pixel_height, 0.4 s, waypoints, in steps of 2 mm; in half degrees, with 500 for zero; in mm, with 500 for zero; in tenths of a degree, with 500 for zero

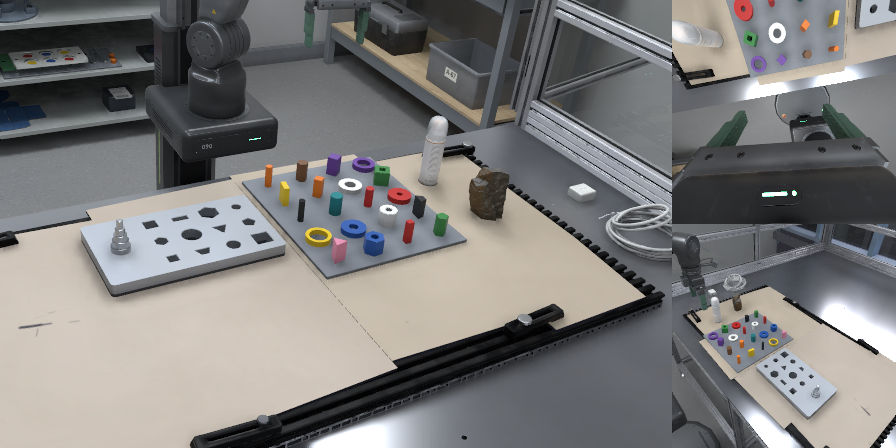R 60 595 1652, 0 100 0, -91 0 -42, 110. Base. Camera 1732, 6 54 84, 99 -10 0

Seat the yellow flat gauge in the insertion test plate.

R327054557500502500460 B500500500
